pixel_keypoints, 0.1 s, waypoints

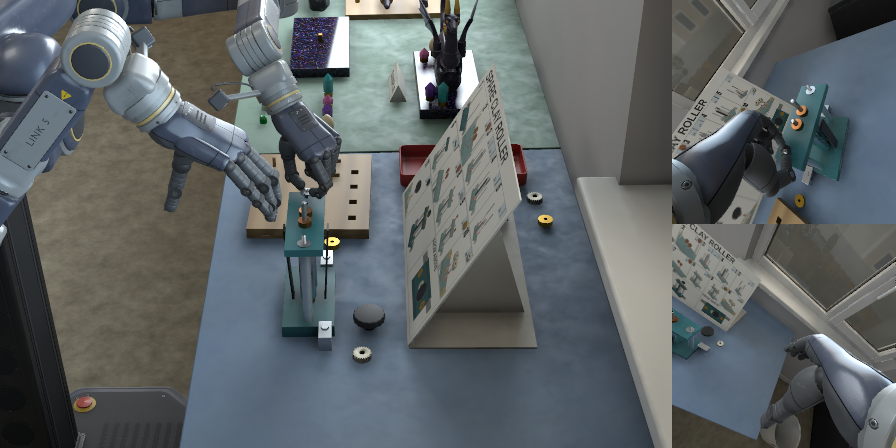R -135 -26 1313, 3 83 56, 100 -1 -3, 96, tips 15 -12 123, 21 106 124, 4 106 125, -13 107 122, -28 104 102. L -41 -47 1728, 6 84 54, -70 -35 62, 6, tips 17 -31 107, 18 -61 109, 6 -44 65, -10 -42 57, -22 -41 52. Base. Camera 1100, -3 -83 -56

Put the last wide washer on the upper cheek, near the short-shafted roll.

R376331500336467500434464500 L467356502469455501477462503t501498498i501505497m500500500r501501501l501501501 B500500500
